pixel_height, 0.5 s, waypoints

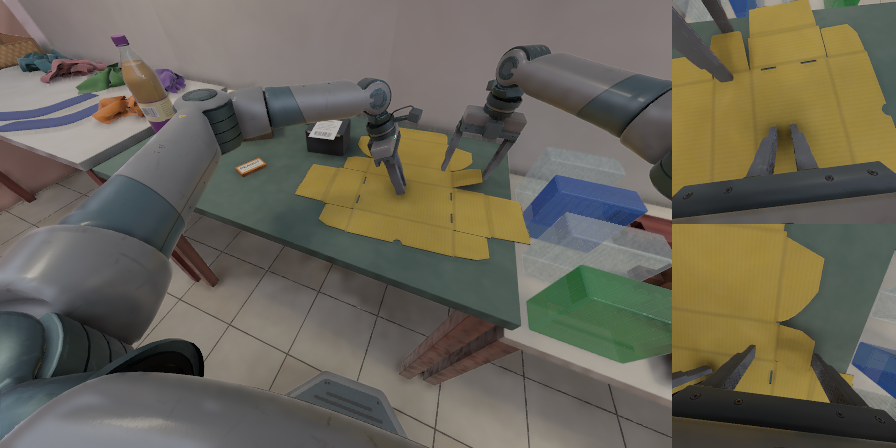R 371 415 562, -3 100 1, 95 4 -30, 103. L 187 447 527, 42 90 -12, -29 1 -96, 25. Base. Head 17 49. Camera 465, 0 76 65, 100 0 0

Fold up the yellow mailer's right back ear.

R467174037500500501499 L398190001499500502501 B500500500
